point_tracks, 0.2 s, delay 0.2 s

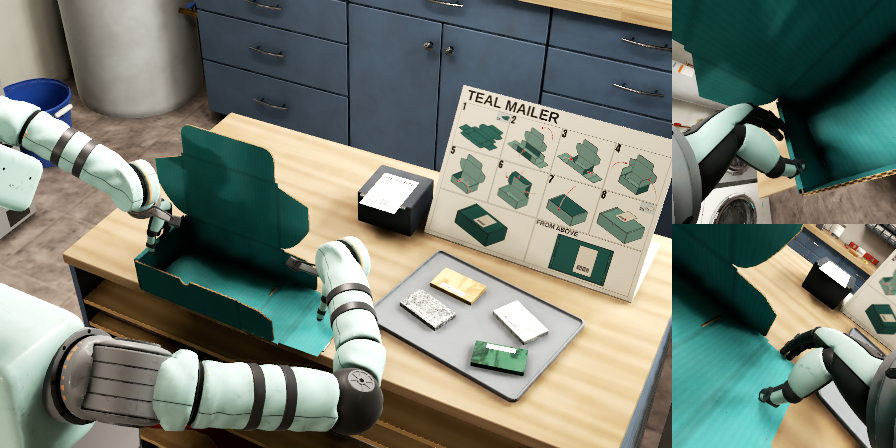R -13 147 1687, -29 76 58, 40 -45 80, 56, tips 13 6 104, 18 74 105, 4 75 105. L -332 29 1732, -15 81 57, -21 54 -82, 43, tips 13 -12 104, 17 -71 106, 3 -66 105. Base. Camera 1178, -2 -79 -62
0: (347.8, 254.9, 1.618)
1: (319.2, 315.2, 1.657)
2: (336.3, 293.3, 1.717)
3: (0.013, 0.006, 0.104)
4: (0.018, 0.074, 0.105)
5: (0.004, 0.075, 0.105)
10: (159.2, 184.8, 1.664)
11: (150.1, 248.1, 1.706)
12: (162.5, 229.2, 1.758)
13: (0.013, -0.012, 0.104)
14: (0.017, -0.071, 0.106)
15: (0.003, -0.066, 0.105)
base: (0.000, 0.000, 0.000)

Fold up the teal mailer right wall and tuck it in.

0: (345.1, 263.2, 1.610)
1: (315.1, 322.5, 1.650)
2: (333.5, 302.1, 1.708)
3: (0.013, 0.005, 0.104)
4: (0.018, 0.073, 0.105)
5: (0.002, 0.069, 0.106)
10: (160.3, 187.6, 1.671)
11: (150.5, 251.0, 1.711)
12: (162.9, 232.6, 1.764)
14: (0.020, -0.071, 0.106)
